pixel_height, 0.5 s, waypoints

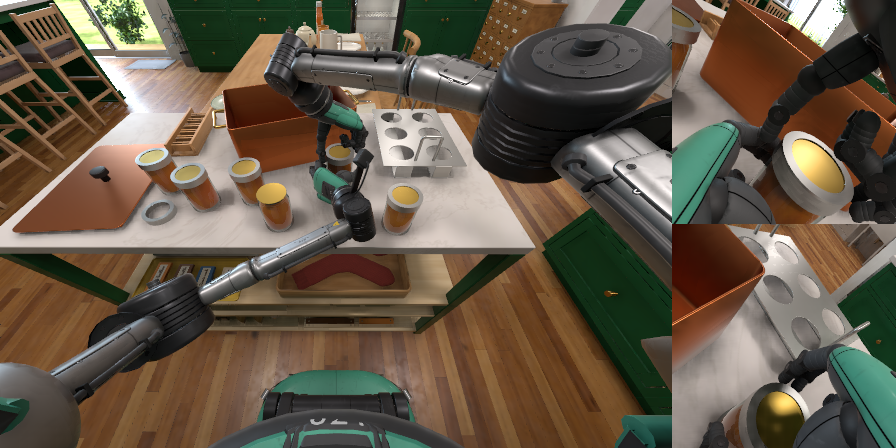R 9 319 465, 0 100 -1, 86 1 50, 78, tips 14 0 124, 24 93 126, 6 93 125, -10 40 65, -21 39 59. L 10 365 463, 33 34 88, 94 -1 -34, 78, tips 15 0 124, 23 -93 126, 7 -93 126, -10 -40 66, -21 -39 59. Base. Head 0 43. Camera 416, 0 79 61, 100 0 0

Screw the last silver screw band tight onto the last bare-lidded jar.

R339151097500500500501t501500500i500500500m500500500r500500501l500500500 L339167051500500500501t500500500i500500500m500500500r500500500l500500501 B500500500
